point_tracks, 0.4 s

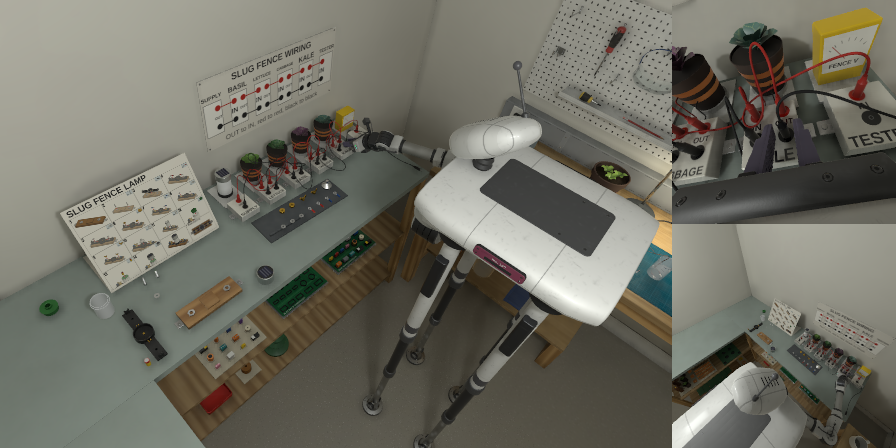R 53 -357 1976, -64 -11 76, 69 -50 52, 24. Base. Camera 2166, 9 -65 -76
0: (366.3, 140.6, 1.885)
1: (343.7, 143.5, 1.964)
2: (350.6, 139.4, 1.987)
base: (0.000, 0.000, 0.000)

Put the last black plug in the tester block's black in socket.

0: (369.1, 140.5, 1.872)
1: (346.3, 143.4, 1.952)
2: (353.2, 139.3, 1.975)
